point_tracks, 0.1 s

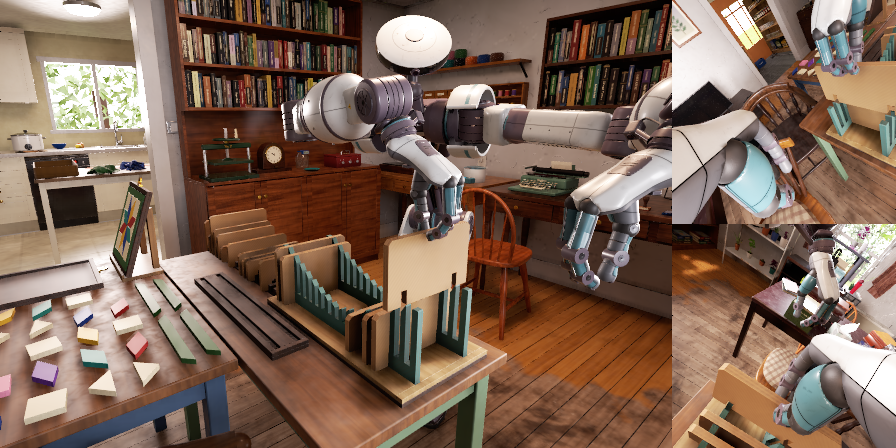R 175 6 731, 0 94 33, 63 26 -74, 8, tips 20 44 154, 30 73 154, 7 72 154. L 358 63 550, 1 97 26, 97 -7 22, 17, tips 19 -40 153, 30 -78 155, 6 -78 155. Base. Camera 487, -1 -97 -26
0: (435.8, 161.6, 0.691)
1: (423.9, 224.4, 0.741)
2: (436.3, 228.5, 0.721)
3: (0.020, 0.044, 0.154)
4: (0.030, 0.073, 0.154)
5: (0.007, 0.072, 0.154)
10: (608.3, 182.8, 0.519)
11: (605.0, 267.5, 0.554)
12: (582.6, 270.1, 0.546)
13: (0.019, -0.040, 0.153)
14: (0.030, -0.078, 0.155)
15: (0.006, -0.078, 0.155)
base: (0.000, 0.000, 0.000)

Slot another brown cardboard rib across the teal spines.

0: (434.8, 167.9, 0.695)
1: (424.9, 230.6, 0.742)
2: (433.5, 233.6, 0.727)
3: (0.021, 0.054, 0.151)
4: (0.029, 0.068, 0.153)
5: (0.007, 0.065, 0.150)
10: (607.4, 182.1, 0.519)
11: (604.3, 266.8, 0.554)
12: (581.9, 269.4, 0.546)
